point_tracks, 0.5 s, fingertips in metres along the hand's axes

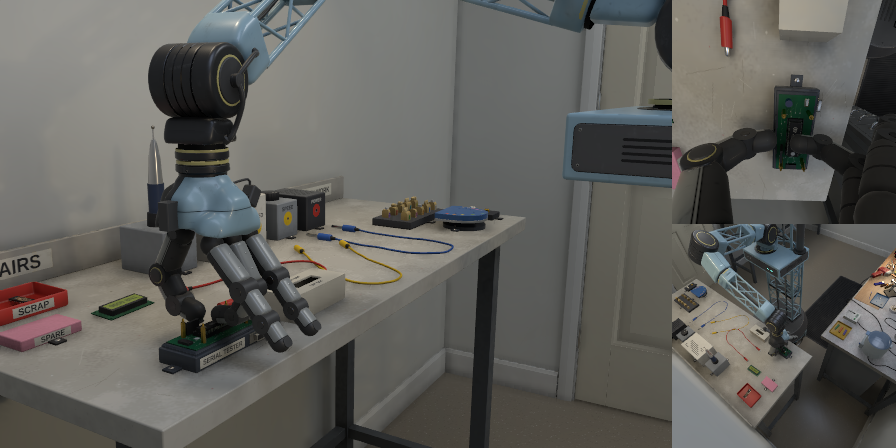R -149 115 791, 0 98 20, 86 10 -50, 15, tips 0 -21 158, 30 122 160, 0 17 154, -30 125 157. Base. Camera 306, 1 -98 -21
0: (203.9, 220.6, 0.767)
1: (196.6, 318.2, 0.799)
2: (219.3, 323.4, 0.782)
3 thumb: (0.000, -0.021, 0.158)
4 index: (0.030, 0.122, 0.160)
5 middle: (0.000, 0.017, 0.154)
6 ring: (-0.030, 0.125, 0.157)
base: (0.000, 0.000, 0.000)

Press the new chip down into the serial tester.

0: (202.0, 218.8, 0.767)
1: (185.8, 313.9, 0.808)
2: (226.2, 323.7, 0.776)
3 thumb: (0.000, -0.032, 0.158)
4 index: (0.030, 0.124, 0.157)
5 middle: (0.000, 0.038, 0.167)
